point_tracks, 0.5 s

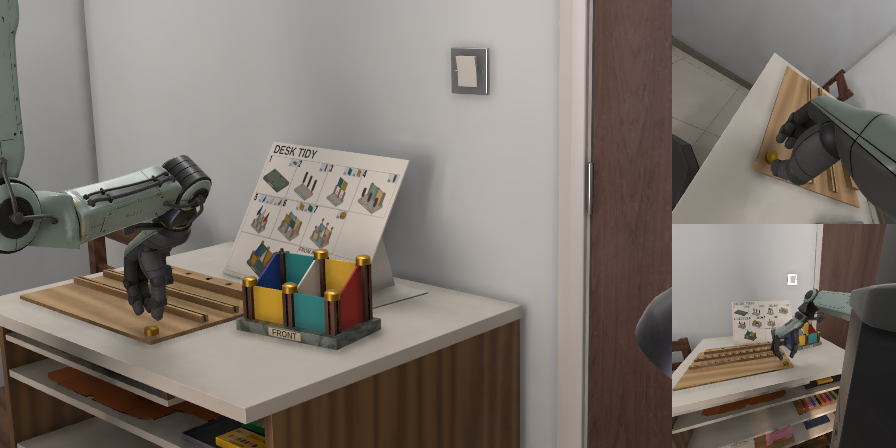R -320 143 1876, 4 98 21, -57 -15 81, 29, tips 19 32 148, 30 80 150, 9 81 150, -13 48 80. Base. Camera 581, -4 -98 -21
0: (144.0, 237.9, 1.850)
1: (155.5, 308.9, 1.856)
2: (143.2, 302.7, 1.896)
3: (0.019, 0.032, 0.148)
4: (0.030, 0.080, 0.150)
5: (0.009, 0.081, 0.150)
6: (-0.013, 0.048, 0.080)
base: (0.000, 0.000, 0.000)

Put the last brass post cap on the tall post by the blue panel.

0: (144.4, 242.1, 1.852)
1: (155.8, 312.9, 1.858)
2: (143.6, 306.6, 1.898)
5: (0.008, 0.081, 0.149)
